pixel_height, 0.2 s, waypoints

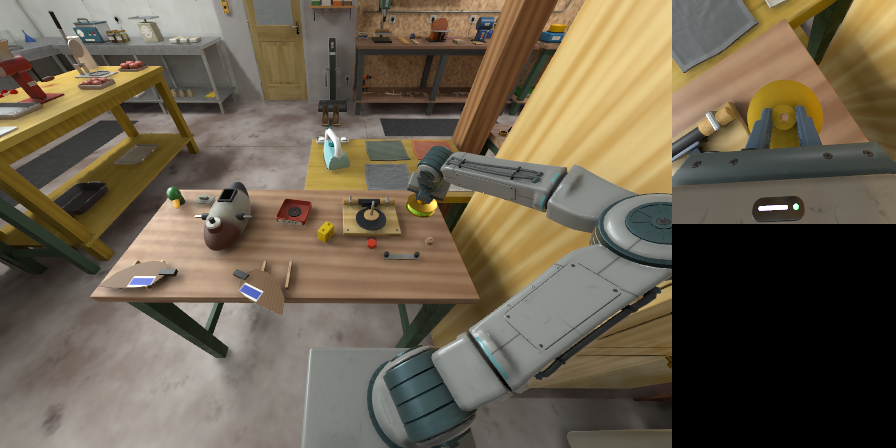R 301 502 589, 22 87 44, 88 1 -48, 28. Camera 601, 0 73 68, 100 0 0

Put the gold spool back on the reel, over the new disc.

R425186147500499500472
